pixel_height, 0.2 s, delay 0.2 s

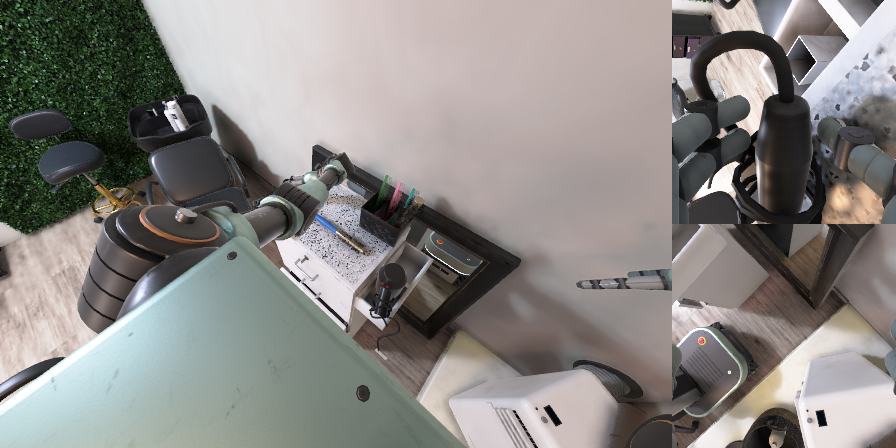R 589 475 200, -19 92 35, 98 15 13, 126, tips 0 -75 146, 12 74 147, -12 74 147. L -161 660 640, -76 64 9, 64 77 -4, 42, tips 0 30 146, 12 -29 147, -12 -29 147. Camera 699, 0 80 60, 100 0 0

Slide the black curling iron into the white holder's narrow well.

R614281223500500500500 L294193039500500500492t500495500i500506500m500506500
